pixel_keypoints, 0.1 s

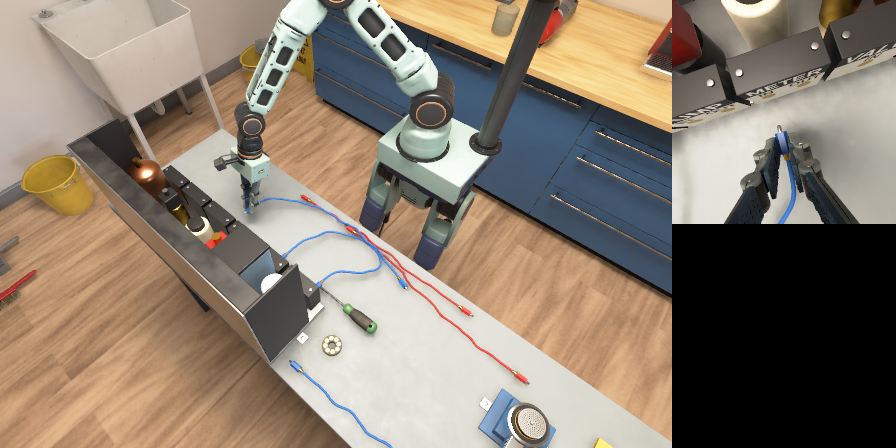R -250 -58 1139, -15 70 70, -71 -57 42, 13. Base. Camera 976, -2 -57 -82

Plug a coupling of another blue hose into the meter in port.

R409429498412480500408475495 B500500500
